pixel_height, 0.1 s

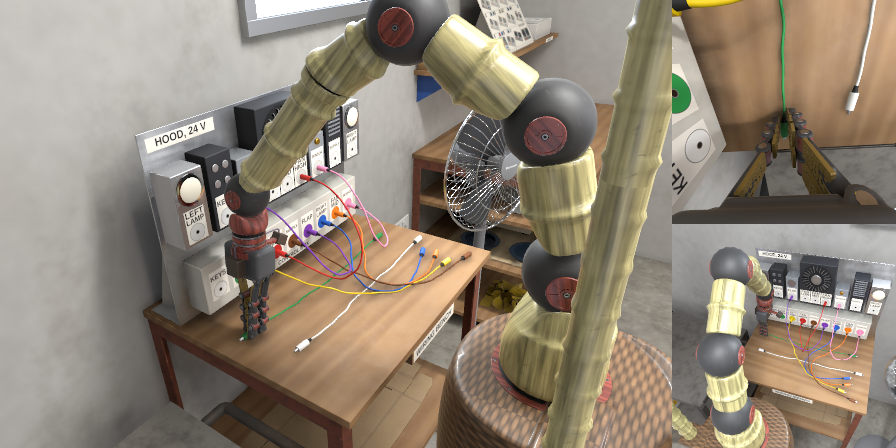R -197 650 811, -7 99 -10, 80 0 -60, 11. Camera 679, -2 47 88, 100 4 0

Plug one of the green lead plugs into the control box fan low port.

R252310068500500500489
